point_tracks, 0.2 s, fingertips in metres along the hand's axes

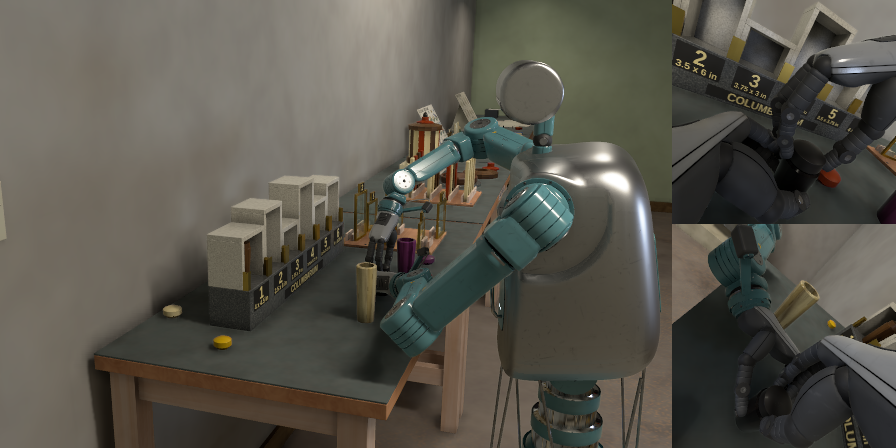R 117 108 1797, -1 97 25, -54 21 -81, 30, tips 14 22 124, 21 67 125, 4 67 125. L 116 147 1805, 14 14 98, 99 6 -15, 31, tips 16 -22 124, 21 -69 126, 4 -68 125. Base. Camera 612, 1 -97 -25
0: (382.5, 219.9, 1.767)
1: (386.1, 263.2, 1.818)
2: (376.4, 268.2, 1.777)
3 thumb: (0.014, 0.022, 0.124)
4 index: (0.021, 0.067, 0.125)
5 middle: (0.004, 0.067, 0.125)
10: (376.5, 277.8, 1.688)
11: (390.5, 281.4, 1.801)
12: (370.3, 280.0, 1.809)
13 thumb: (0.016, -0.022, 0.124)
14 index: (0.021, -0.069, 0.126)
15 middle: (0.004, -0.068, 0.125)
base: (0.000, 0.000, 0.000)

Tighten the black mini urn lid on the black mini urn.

0: (382.7, 220.0, 1.768)
1: (386.0, 264.5, 1.809)
2: (376.6, 267.3, 1.786)
3 thumb: (0.019, 0.049, 0.116)
4 index: (0.020, 0.048, 0.119)
5 middle: (0.005, 0.058, 0.122)
10: (376.3, 277.9, 1.687)
11: (387.3, 281.2, 1.802)
12: (372.9, 280.3, 1.807)
13 thumb: (0.019, -0.051, 0.116)
14 index: (0.020, -0.049, 0.119)
15 middle: (0.004, -0.060, 0.122)
